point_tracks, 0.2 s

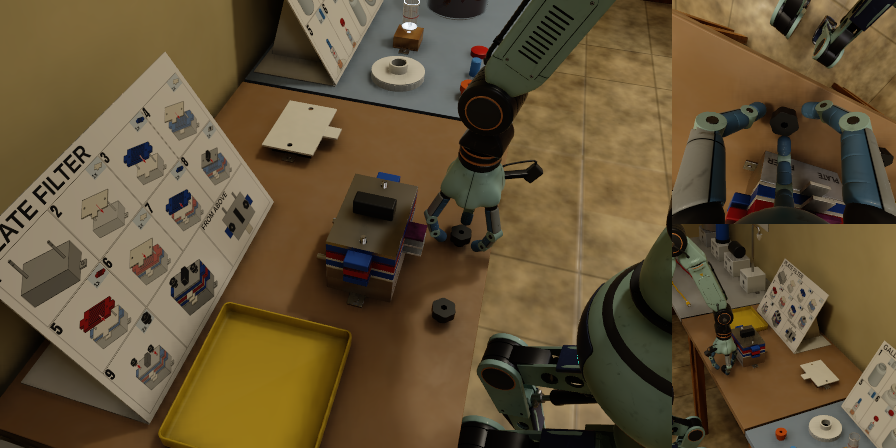R 201 12 935, -1 69 72, -38 67 -64, 47, tips 0 -32 147, 27 16 146, -27 16 147. Camera 707, 0 -69 -72
0: (474.3, 174.2, 0.848)
1: (465.9, 216.5, 0.957)
2: (455.7, 245.2, 0.914)
3: (0.000, -0.032, 0.147)
4: (0.027, 0.016, 0.146)
5: (-0.027, 0.016, 0.147)

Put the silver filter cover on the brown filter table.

0: (475.5, 168.9, 0.841)
1: (467.0, 212.1, 0.950)
2: (456.7, 240.9, 0.906)
3: (0.000, -0.033, 0.147)
5: (-0.028, 0.017, 0.147)
